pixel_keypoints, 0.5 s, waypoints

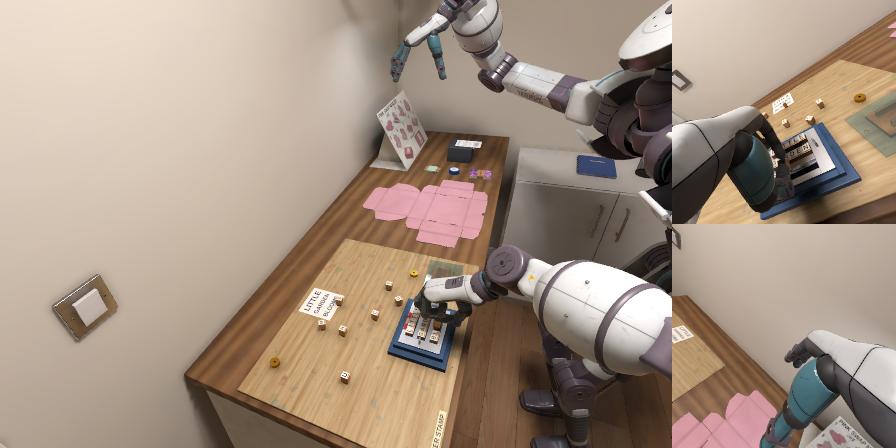R 260 -467 1136, 8 83 56, -98 -4 19, 119, tips 21 -14 152, 30 130 154, 6 130 155. L 247 235 884, -2 81 58, 94 21 -27, 3, tips 24 -40 133, 27 -73 136, 9 -55 79. Base. Camera 1644, -8 -83 -56

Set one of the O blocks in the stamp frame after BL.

R583213500 L609599513602651513595648511t501492497i501507497m500500500 B500500500
